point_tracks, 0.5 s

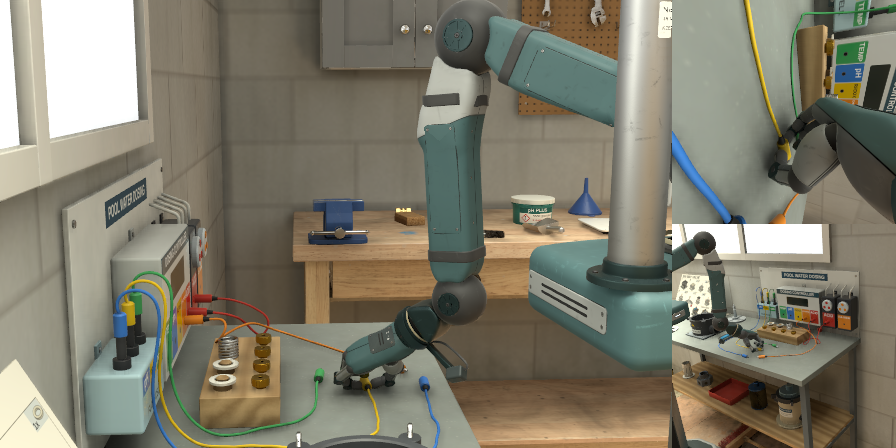R 45 254 1263, -8 65 75, -99 3 -13, 4, tips 17 33 106, 18 60 107, 6 43 74. Base. Camera 463, 0 -99 -17
0: (372.6, 344.1, 1.173)
1: (371.3, 385.4, 1.265)
2: (356.4, 386.1, 1.262)
3: (0.017, 0.033, 0.106)
4: (0.018, 0.060, 0.107)
5: (0.006, 0.043, 0.074)
base: (0.000, 0.000, 0.000)

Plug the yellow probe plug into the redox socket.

0: (373.1, 345.5, 1.173)
1: (370.9, 386.7, 1.265)
2: (358.3, 387.4, 1.262)
3: (0.019, 0.045, 0.100)
4: (0.021, 0.047, 0.101)
5: (0.006, 0.043, 0.069)
